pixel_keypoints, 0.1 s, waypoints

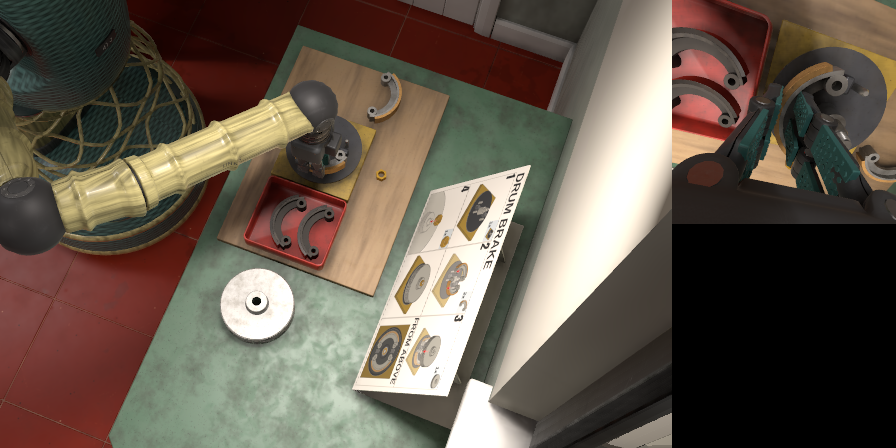R -42 -117 1812, -1 33 94, 35 -88 31, 15. Camera 1766, 1 -34 -94

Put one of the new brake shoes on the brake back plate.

R476368504475415505479402503
